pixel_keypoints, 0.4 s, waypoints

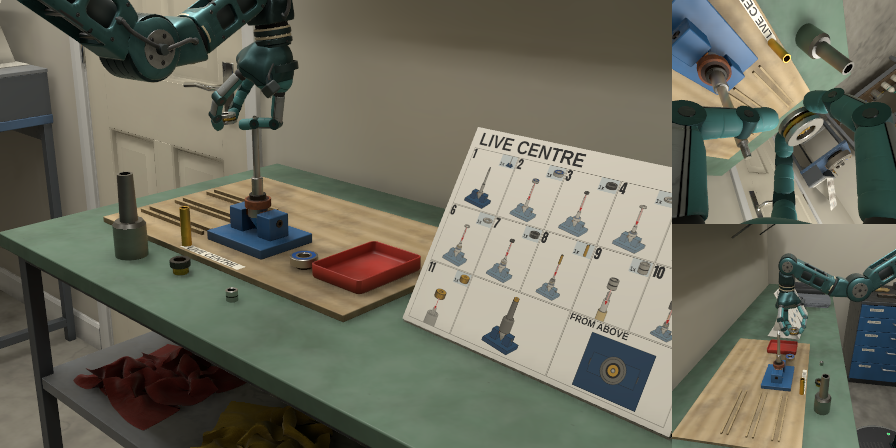R -170 -167 1478, -50 75 44, -80 -59 9, 32, tips 0 -14 136, 25 14 153, -26 15 154. Camera 552, -1 -95 -32

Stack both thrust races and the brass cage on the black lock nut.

R394395483372490487354469488t500500500i492495497m509495497
